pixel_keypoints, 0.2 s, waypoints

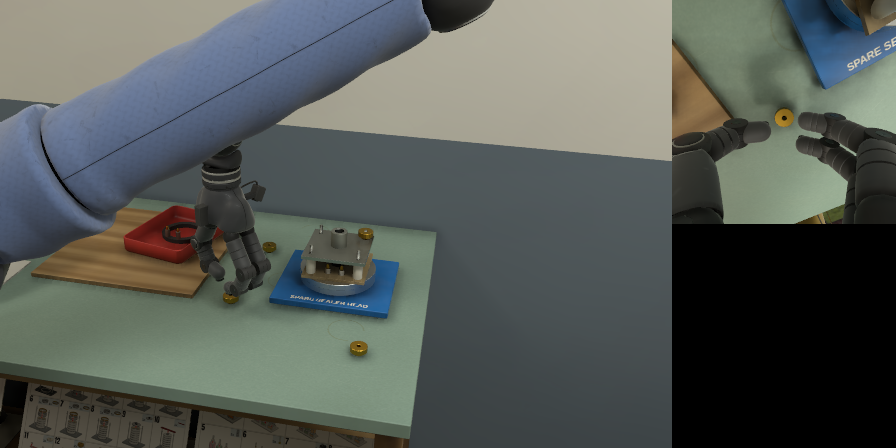R -179 99 1135, -1 91 42, 71 30 -63, 29, tips 0 -26 158, 15 24 160, -15 25 160. Base. Camera 620, 4 -90 -43

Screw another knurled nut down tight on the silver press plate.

R386492500380581501400599499t500500500i500500500m500499500 B500500500
